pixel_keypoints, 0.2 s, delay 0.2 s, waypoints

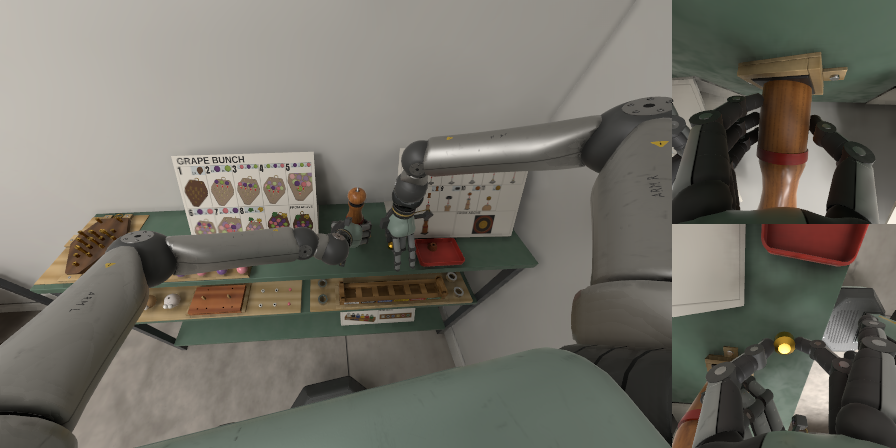R 178 63 710, 0 65 76, 29 72 -63, 20, tips 0 -19 144, 23 87 141, 0 19 146, -23 81 144. L 61 7 755, 29 -23 93, -94 -24 23, 52, tips 0 36 145, 23 -31 146, 0 -34 146, -23 -31 146. Base. Camera 635, 0 -65 -76

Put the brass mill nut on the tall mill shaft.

R561449380550493391555502402t500511496i500495503m500482493r500496502 L508518503509500500525507505t500472492i500514497m500516496r500514497 B500500500
